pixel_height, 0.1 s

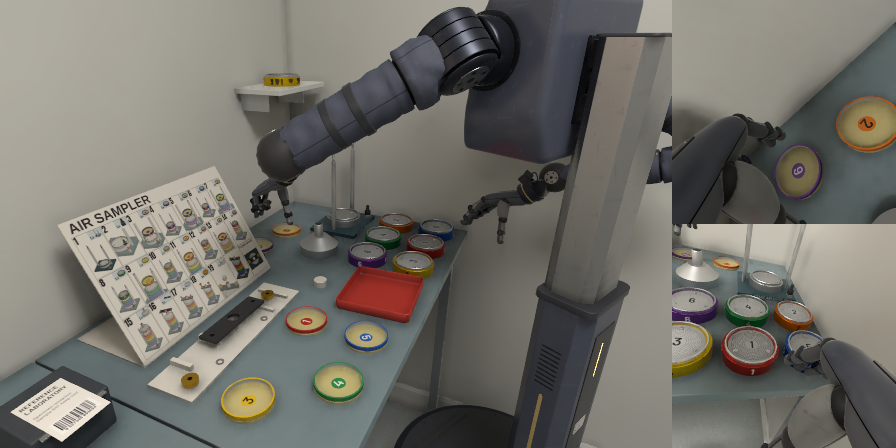R 392 485 1080, -36 92 -13, -59 -12 80, 96, tips 15 -12 123, 21 106 124, 4 106 125, -13 107 122, -28 104 102. L -177 468 1140, 0 100 0, 83 0 -56, 96, tips 15 11 123, 24 -104 125, 6 -105 125, -10 -40 66, -21 -39 59. Camera 572, 0 40 92, 100 1 0

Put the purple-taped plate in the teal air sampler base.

R481229087500500500500t500500500i500500500m500500500r500500500 L260223078500495500500t500500500i500501501m500500500r500500500l500500500
